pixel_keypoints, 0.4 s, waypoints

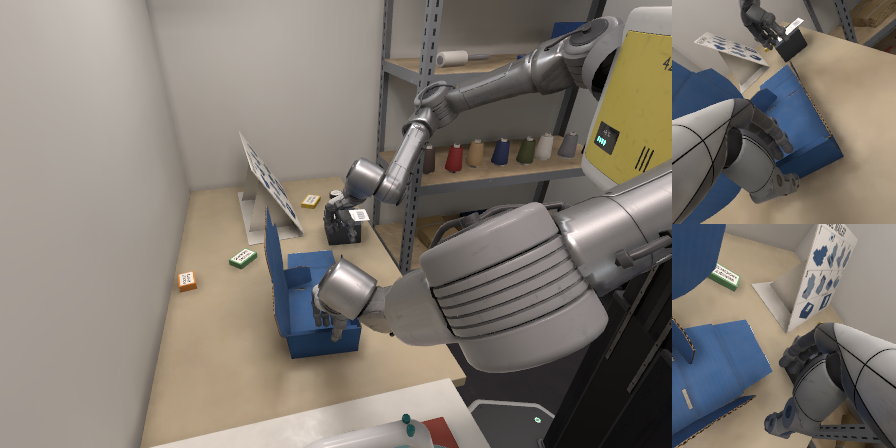R 17 28 1070, 13 84 52, -61 -34 71, 65, tips 12 10 134, 25 91 135, 6 91 135, -11 92 131. L -6 222 796, -5 86 51, 25 50 -83, 27, tips 15 -29 134, 24 -72 135, 6 -72 135, -11 -72 131. Base. Camera 700, 0 -86 -51

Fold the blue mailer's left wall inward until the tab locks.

R499458500515522497495504503t500500500i500501500m500500500r500500500 L496596501497674498491647505t500500500i500500500m500499499r500500500 B500500500
